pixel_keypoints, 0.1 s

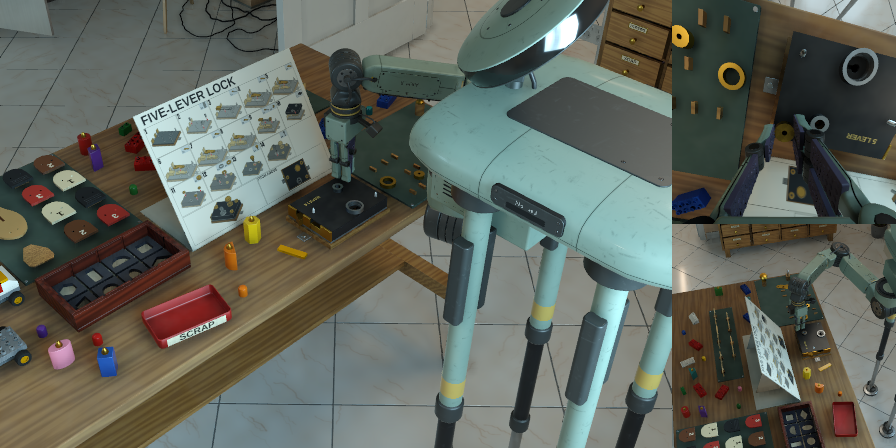R 21 -124 1897, 0 78 62, -54 53 -66, 23. Base. Camera 1960, 0 -78 -63

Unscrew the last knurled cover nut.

R509347500512410499504422501 B500500500
